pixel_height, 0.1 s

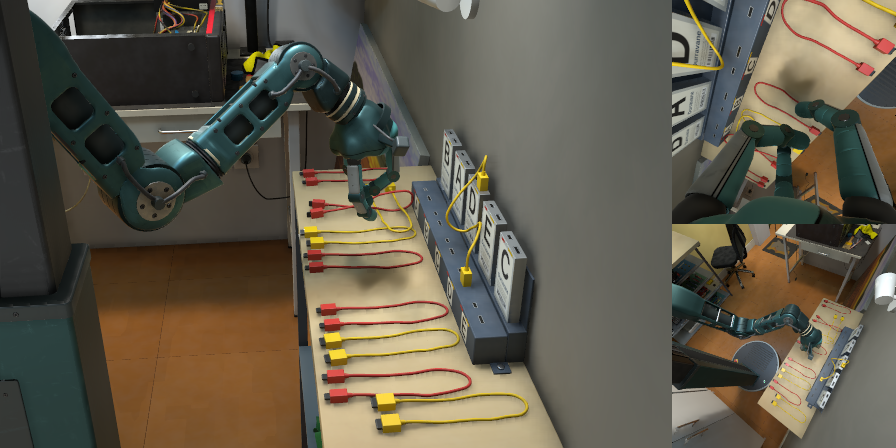R 59 565 1100, 20 98 3, -98 20 -7, 30, tips 0 22 125, 21 12 152, -21 12 152. Base. Camera 688, 0 48 88, 100 0 0

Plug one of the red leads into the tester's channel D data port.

R359212105499500519501t500500499i500500500m499501500 B500500500
